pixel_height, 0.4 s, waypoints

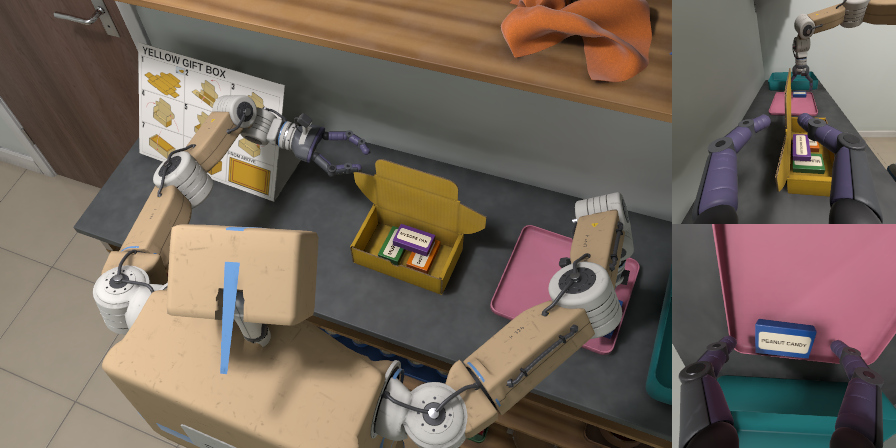R 393 1339 661, 9 99 -6, 38 2 92, 112, tips 0 -65 146, 0 64 147. L -82 1166 947, 92 14 -36, -36 0 -93, 31, tips 0 24 146, 0 -24 147. Base. Camera 1397, -9 83 56, 99 11 0

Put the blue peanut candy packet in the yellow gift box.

R608306054501509496500t500500500i500500500 L358158231t500501500i500499500
